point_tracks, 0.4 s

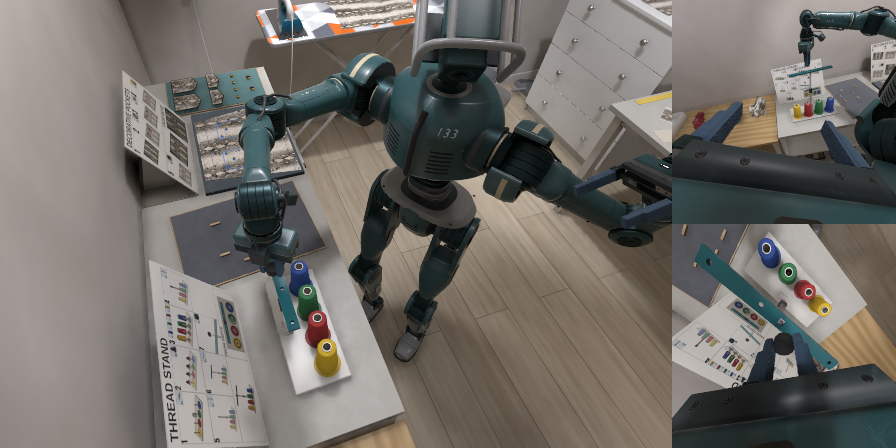R -130 90 833, -1 62 79, 96 22 -15, 25. L 464 -35 709, -91 40 9, -13 -49 86, 110. Base. Camera 1080, 1 -62 -79
0: (263.7, 231.7, 0.739)
1: (260.6, 264.4, 0.837)
2: (281.6, 269.6, 0.830)
10: (671.4, 174.0, 0.698)
11: (578.9, 187.1, 0.765)
12: (631.7, 220.7, 0.653)
base: (0.000, 0.000, 0.000)

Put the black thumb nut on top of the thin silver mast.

0: (265.4, 229.7, 0.747)
1: (267.8, 264.1, 0.843)
2: (276.9, 266.4, 0.840)
